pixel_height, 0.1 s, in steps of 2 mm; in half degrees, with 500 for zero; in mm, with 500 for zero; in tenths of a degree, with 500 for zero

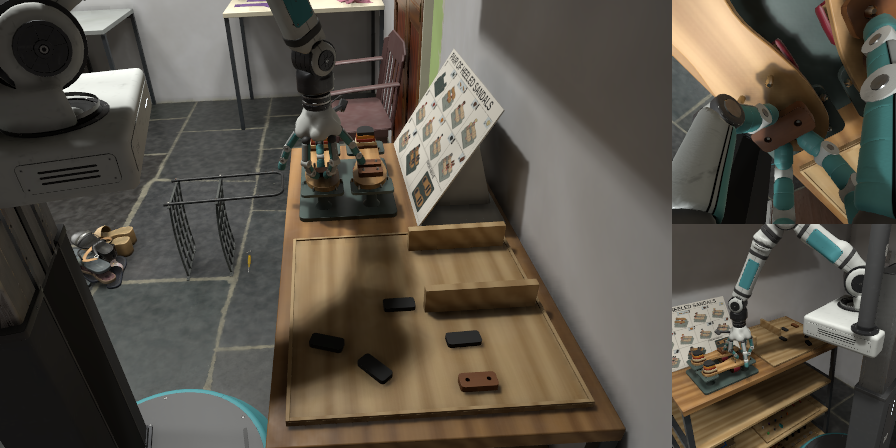R -56 543 1017, 0 100 0, 4 0 -100, 25, tips 0 -22 146, 94 -30 143, 12 17 146, -12 16 146, -89 -29 145. Base. Camera 1442, -2 56 83, 100 4 0

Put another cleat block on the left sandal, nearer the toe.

R320169449500500500501t500499500i500500500m500501500r500501500l499500499 B500500500
